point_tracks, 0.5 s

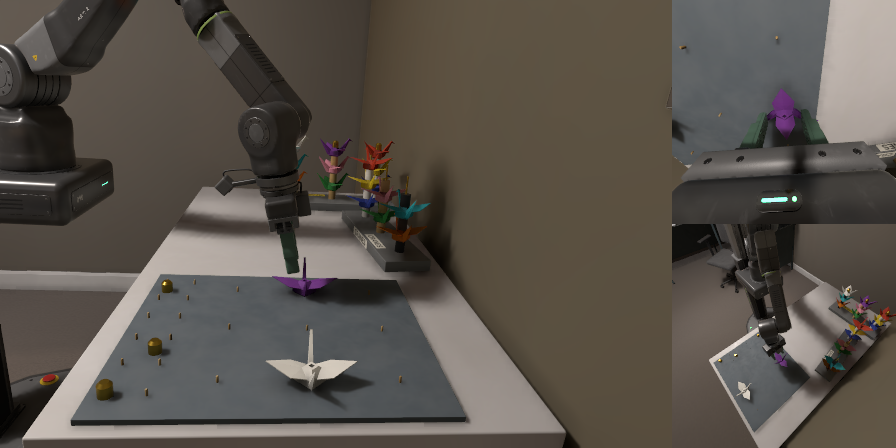R -75 60 811, 13 94 33, -10 -31 94, 48. Base. Camera 381, 7 -95 -31
0: (279.1, 191.2, 0.772)
1: (291.4, 266.2, 0.779)
2: (291.0, 251.0, 0.843)
base: (0.000, 0.000, 0.000)

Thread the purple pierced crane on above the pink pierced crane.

0: (278.8, 212.2, 0.782)
1: (291.1, 286.1, 0.789)
2: (290.7, 269.6, 0.853)
